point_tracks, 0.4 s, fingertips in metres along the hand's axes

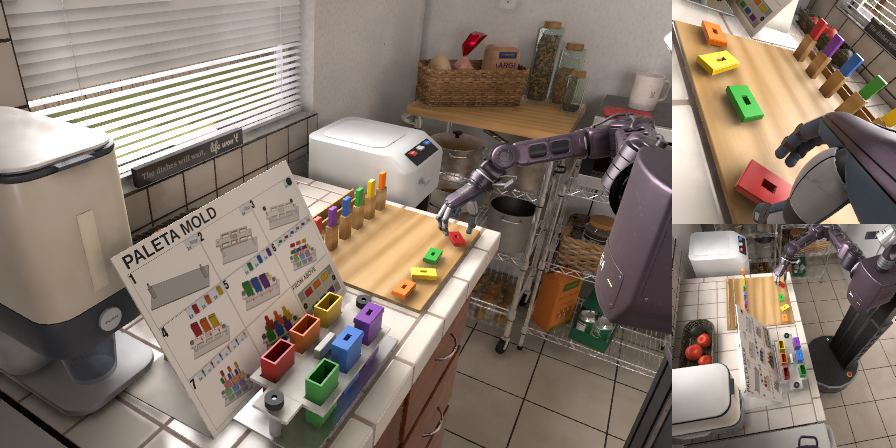R 294 15 1238, -2 93 36, -100 2 -9, 44, tips 13 11 104, 20 67 105, 5 67 105, -8 34 56, -17 33 50. Base. Camera 643, 3 -88 -48
0: (461.6, 181.2, 1.196)
1: (469.2, 228.8, 1.241)
2: (443.5, 229.3, 1.235)
3 thumb: (0.013, 0.011, 0.104)
4 index: (0.020, 0.067, 0.105)
5 middle: (0.005, 0.067, 0.105)
6 ring: (-0.008, 0.034, 0.056)
7 little: (-0.017, 0.033, 0.050)
base: (0.000, 0.000, 0.000)

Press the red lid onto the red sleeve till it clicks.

0: (460.6, 188.2, 1.205)
1: (465.8, 235.3, 1.250)
2: (444.9, 235.7, 1.245)
3 thumb: (0.013, 0.017, 0.104)
4 index: (0.020, 0.061, 0.105)
5 middle: (0.005, 0.061, 0.105)
